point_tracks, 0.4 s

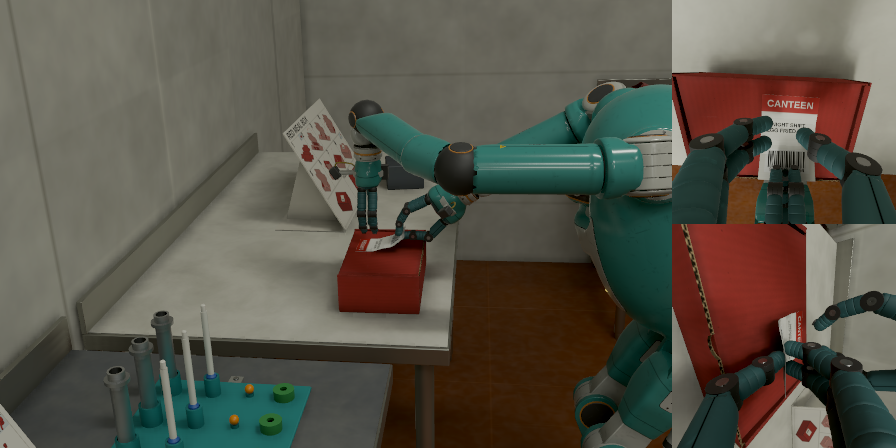R 147 17 1720, -77 54 34, -61 -77 -18, 0, tips 0 -7 145, 12 8 146, -12 7 146. L 75 -1 1721, 5 94 35, 16 -35 92, 24, tips 0 21 145, 12 -19 146, -12 -20 147. Base. Camera 1548, -5 -93 -35
0: (448.3, 200.5, 1.679)
1: (405.6, 234.3, 1.722)
2: (400.1, 227.3, 1.718)
3: (0.000, -0.007, 0.145)
4: (0.012, 0.008, 0.146)
5: (-0.012, 0.007, 0.146)
10: (367.5, 169.3, 1.678)
11: (370.7, 218.9, 1.741)
12: (368.2, 226.0, 1.700)
13: (0.000, 0.021, 0.145)
14: (0.012, -0.019, 0.146)
15: (-0.012, -0.020, 0.147)
base: (0.000, 0.000, 0.000)

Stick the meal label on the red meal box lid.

0: (448.3, 200.5, 1.680)
1: (405.6, 234.3, 1.722)
2: (400.1, 227.2, 1.718)
3: (0.000, -0.008, 0.145)
4: (0.012, 0.009, 0.146)
5: (-0.012, 0.008, 0.146)
10: (365.1, 178.4, 1.691)
11: (368.3, 227.2, 1.754)
12: (365.7, 234.6, 1.713)
13: (0.000, 0.021, 0.146)
14: (0.012, -0.020, 0.147)
15: (-0.012, -0.021, 0.146)
